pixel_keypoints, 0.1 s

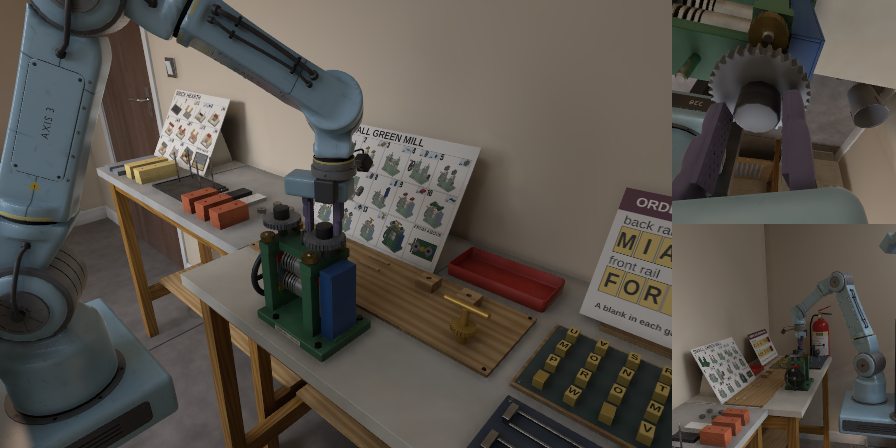R -3 5 701, 1 90 44, 94 15 -31, 38. Base. Camera 1369, -1 -91 -42

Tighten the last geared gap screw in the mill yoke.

R498395512481501494516498528
